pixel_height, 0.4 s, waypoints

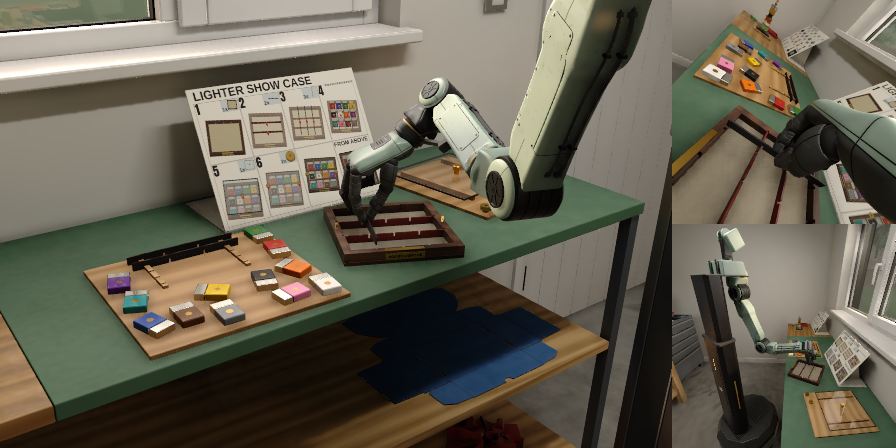R 64 572 1378, -11 99 1, -98 -10 -18, 0, tips 19 48 149, 31 65 149, 8 65 150, -14 51 67. Base. Camera 629, 0 40 92, 100 -1 0

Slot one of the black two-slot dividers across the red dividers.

R365212055500500499500t501513495i499494498m501495498r500500500 B500500500
